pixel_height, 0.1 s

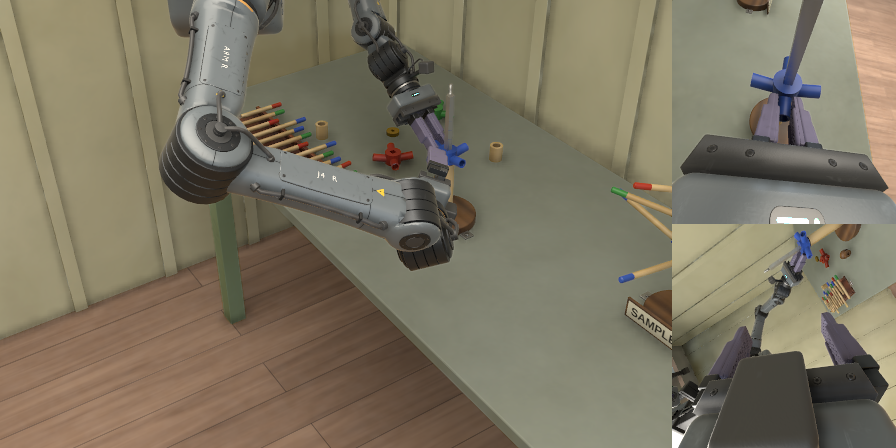R 117 825 1222, 9 18 98, -33 93 -14, 94. L 175 991 1608, 45 55 -70, -84 1 -54, 17. Base. Camera 1156, -2 59 80, 100 3 0

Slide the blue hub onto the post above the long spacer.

R424181332 L436145159500500500483
